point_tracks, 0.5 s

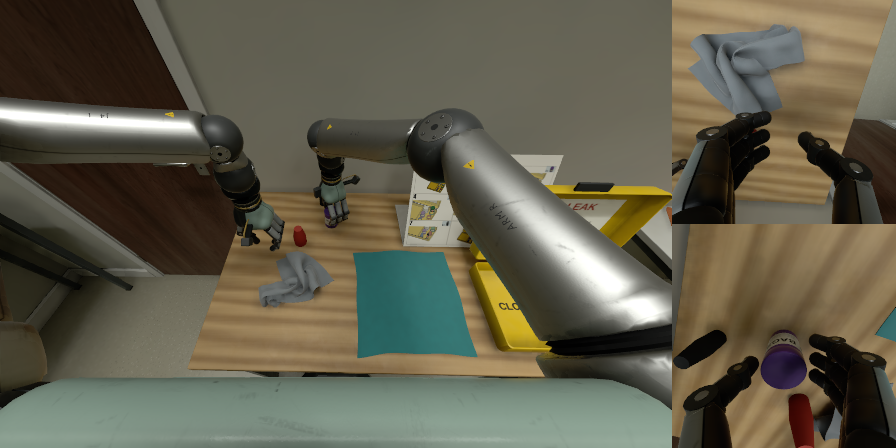R -15 -41 774, -1 62 79, 49 69 -53, 58, tips 0 -39 145, 23 37 147, 0 37 147, -23 36 146. L -197 44 622, 0 61 79, -100 0 0, 31, tips 0 25 145, 23 -23 146, 0 -24 147, -23 -23 146. Base. Head 0 52. Camera 650, 0 -61 -79
0: (330.5, 185.2, 0.679)
1: (325.4, 203.9, 0.795)
2: (336.2, 218.9, 0.753)
3: (0.000, -0.039, 0.145)
4: (0.023, 0.037, 0.147)
5: (0.000, 0.037, 0.147)
6: (-0.023, 0.036, 0.146)
10: (251.4, 210.2, 0.527)
11: (254.8, 238.7, 0.622)
12: (273.3, 238.7, 0.622)
13: (0.000, 0.025, 0.145)
14: (0.023, -0.023, 0.146)
15: (0.000, -0.024, 0.147)
16: (-0.023, -0.023, 0.146)
base: (0.000, 0.000, 0.000)
head: (0.002, 0.906)

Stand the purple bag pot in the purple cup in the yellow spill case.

0: (330.7, 185.1, 0.680)
1: (326.8, 205.4, 0.791)
2: (335.1, 217.1, 0.758)
3: (0.000, -0.031, 0.145)
4: (0.023, 0.026, 0.147)
5: (0.000, 0.028, 0.147)
6: (-0.023, 0.026, 0.146)
10: (251.6, 210.2, 0.527)
11: (254.9, 238.6, 0.622)
12: (273.3, 238.7, 0.622)
13: (0.000, 0.025, 0.144)
